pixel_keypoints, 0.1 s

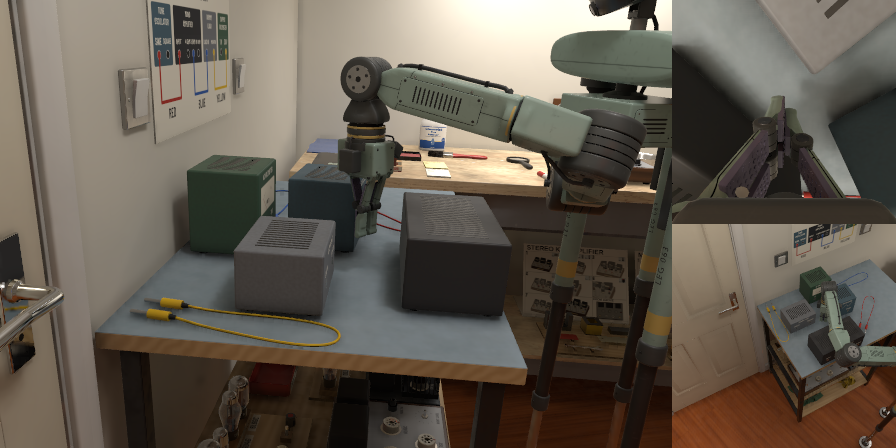R 47 3 962, -1 96 29, -69 -22 69, 0. Base. Camera 386, 4 -95 -31

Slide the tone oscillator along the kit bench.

R520399510518502515512496522
